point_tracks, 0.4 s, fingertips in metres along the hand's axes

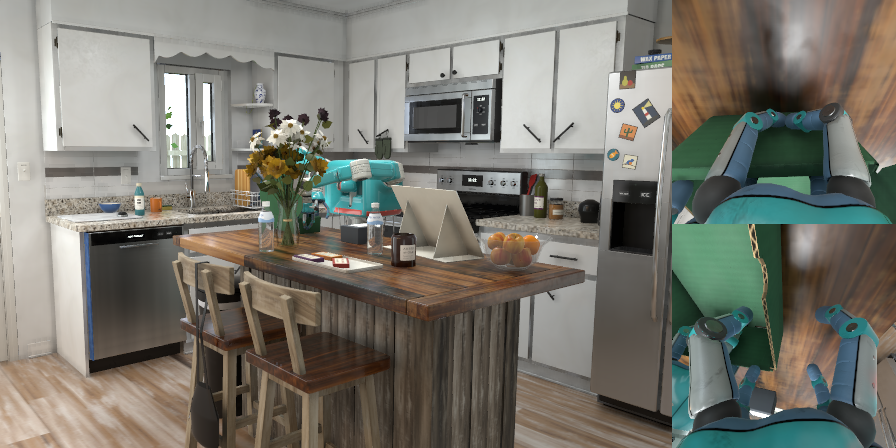R -99 -38 3070, 0 98 -17, 100 0 -3, 88, tips 0 -51 123, 51 0 123, 0 51 123, -52 0 122. L -149 19 2968, -1 99 12, -11 12 -99, 18, tips 0 11 114, 5 0 120, 0 -20 118, -18 0 118. Base. Camera 1340, 0 -99 -12
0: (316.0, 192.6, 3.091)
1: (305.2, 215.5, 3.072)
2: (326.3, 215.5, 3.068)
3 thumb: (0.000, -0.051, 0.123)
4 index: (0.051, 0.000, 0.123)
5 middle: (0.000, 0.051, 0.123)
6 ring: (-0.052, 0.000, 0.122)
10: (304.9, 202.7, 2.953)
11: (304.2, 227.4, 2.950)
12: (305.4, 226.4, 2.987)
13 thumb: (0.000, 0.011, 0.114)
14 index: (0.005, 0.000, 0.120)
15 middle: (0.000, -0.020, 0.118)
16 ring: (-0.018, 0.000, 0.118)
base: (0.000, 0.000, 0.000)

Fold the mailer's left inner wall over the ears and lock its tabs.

0: (315.2, 196.0, 3.094)
1: (304.3, 219.0, 3.078)
2: (325.4, 219.0, 3.074)
6 ring: (-0.054, 0.000, 0.124)
10: (305.0, 202.3, 2.954)
11: (304.4, 226.7, 2.958)
12: (305.2, 226.1, 2.980)
13 thumb: (0.000, 0.011, 0.113)
14 index: (-0.029, 0.000, 0.082)
15 middle: (0.000, 0.004, 0.103)
16 ring: (0.006, 0.000, 0.102)
